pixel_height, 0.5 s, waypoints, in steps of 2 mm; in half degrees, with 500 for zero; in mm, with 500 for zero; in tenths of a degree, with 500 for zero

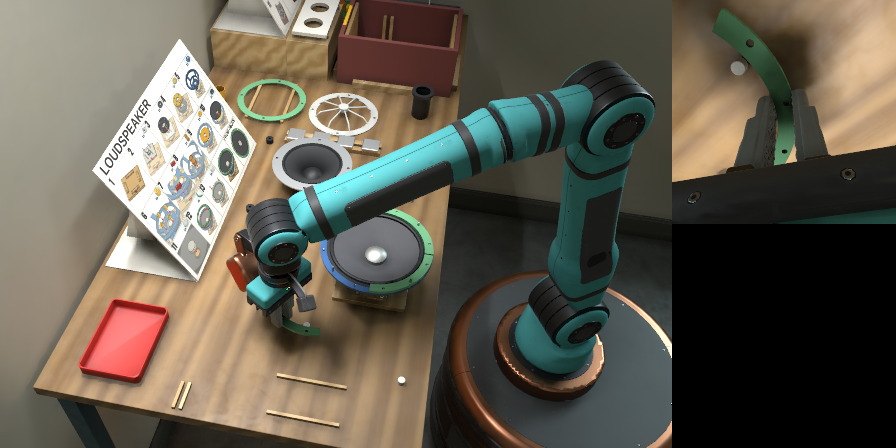R -71 982 684, 0 100 0, -67 0 -74, 15. Base. Camera 1848, 2 73 68, 100 -3 0

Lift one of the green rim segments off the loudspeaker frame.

R278326418500498500485 B500500500
